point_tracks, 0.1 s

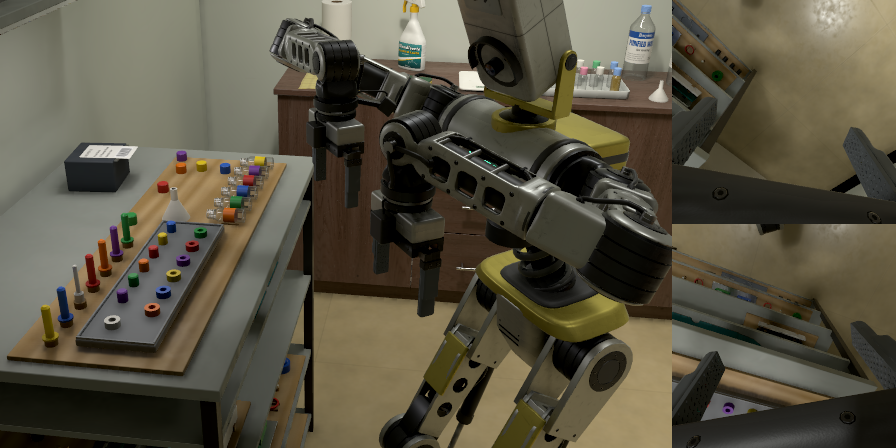R -1 -62 1301, -1 90 44, 43 41 -81, 110. L 89 82 1064, -1 89 45, 43 41 -80, 110. Base. Camera 1607, 1 -90 -45
0: (334.8, 115.4, 1.248)
1: (317.9, 171.2, 1.354)
2: (351.9, 200.2, 1.249)
10: (406.1, 203.0, 1.010)
11: (426.9, 307.6, 1.012)
12: (378.5, 262.1, 1.116)
base: (0.000, 0.000, 0.000)

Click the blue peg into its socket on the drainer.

0: (335.0, 115.3, 1.248)
1: (317.9, 171.2, 1.354)
2: (351.9, 200.1, 1.249)
10: (406.0, 202.8, 1.011)
11: (426.9, 307.4, 1.012)
12: (378.5, 262.1, 1.117)
base: (0.000, 0.000, 0.122)
